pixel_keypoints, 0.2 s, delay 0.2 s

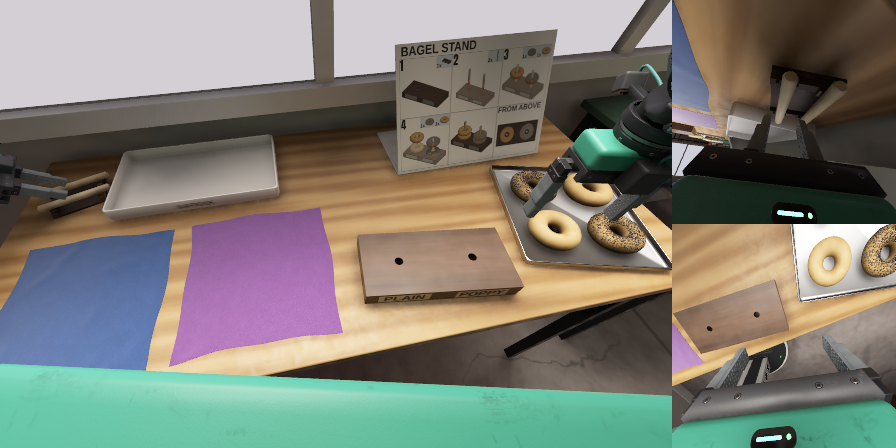R 349 -22 424, -1 61 79, 100 4 -2, 110. L -640 -84 668, 61 14 78, -52 -68 52, 38. Base. Camera 540, 0 -60 -80

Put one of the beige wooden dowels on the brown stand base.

R804375500 L171439547244445540245467542 B500500500
